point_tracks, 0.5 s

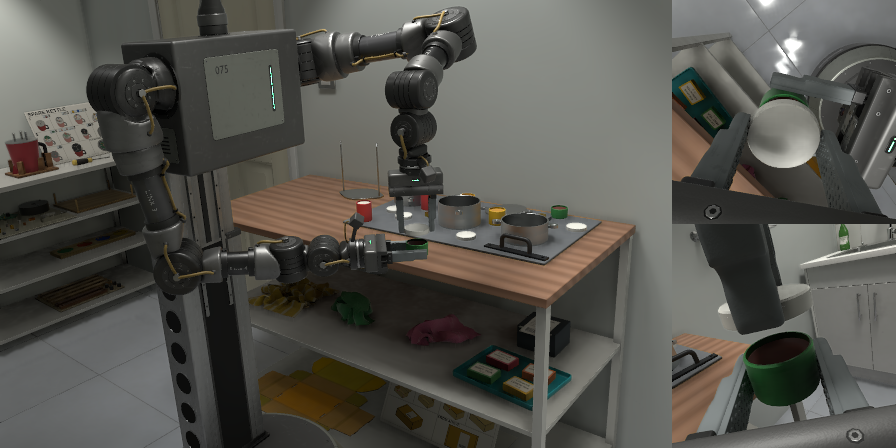R 181 56 1393, 100 -6 -6, -3 32 -95, 45. L 171 4 1376, 7 95 31, -100 5 5, 53. Base. Camera 1438, -7 -95 -32
0: (363.6, 252.1, 1.400)
1: (418.0, 243.6, 1.423)
2: (420.7, 254.3, 1.362)
10: (413.9, 169.9, 1.338)
11: (398.4, 225.8, 1.377)
12: (432.6, 223.9, 1.374)
base: (0.000, 0.000, 0.000)

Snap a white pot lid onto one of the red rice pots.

0: (363.7, 252.4, 1.400)
1: (418.2, 244.5, 1.421)
2: (420.7, 254.3, 1.365)
10: (413.6, 159.8, 1.331)
11: (400.6, 216.1, 1.370)
12: (429.6, 214.6, 1.367)
